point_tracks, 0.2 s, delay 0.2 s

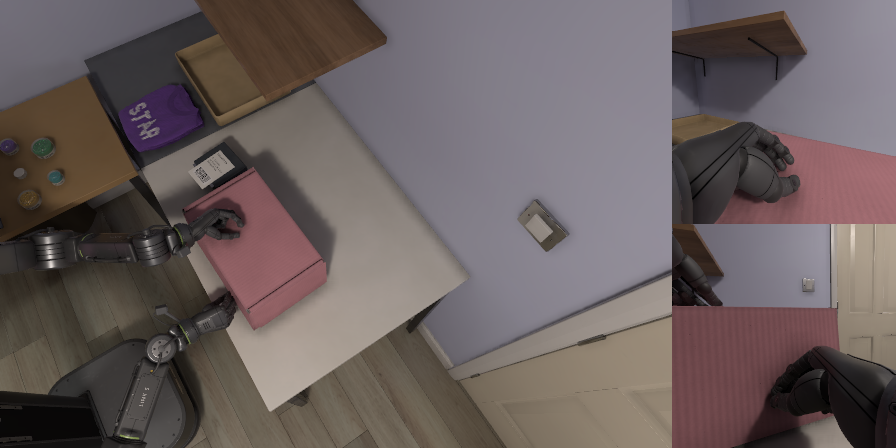R -282 189 1134, 27 -46 85, 92 -13 -36, 0, tips 13 33 105, 19 40 104, 5 37 103, -8 33 55, -18 33 50. L -246 14 1079, 77 30 56, -25 95 -16, 13, tips 14 -27 104, 20 -52 105, 5 -53 105, -8 -34 55, -18 -33 50. Base. Camera 1169, 0 -41 -91
0: (203.3, 325.5, 1.033)
1: (224.2, 295.5, 1.138)
2: (230.6, 295.0, 1.131)
3: (0.013, 0.033, 0.105)
4: (0.019, 0.040, 0.104)
5: (0.005, 0.037, 0.103)
6: (-0.008, 0.033, 0.055)
7: (-0.018, 0.033, 0.050)
10: (189.9, 213.6, 1.011)
11: (234.1, 235.0, 1.076)
12: (238.0, 222.2, 1.081)
13: (0.014, -0.027, 0.104)
14: (0.020, -0.052, 0.105)
15: (0.005, -0.053, 0.105)
16: (-0.008, -0.034, 0.055)
17: (-0.018, -0.033, 0.050)
base: (0.000, 0.000, 0.000)

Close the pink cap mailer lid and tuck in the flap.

0: (206.0, 323.5, 1.034)
1: (226.6, 293.9, 1.140)
2: (233.0, 293.4, 1.132)
3: (0.013, 0.040, 0.102)
4: (0.019, 0.042, 0.104)
5: (0.005, 0.040, 0.104)
6: (-0.008, 0.033, 0.052)
7: (-0.018, 0.033, 0.047)
10: (190.9, 215.0, 1.017)
11: (234.0, 238.6, 1.081)
12: (239.2, 221.5, 1.089)
13: (0.002, -0.013, 0.105)
15: (0.005, -0.049, 0.103)
17: (-0.017, -0.033, 0.050)
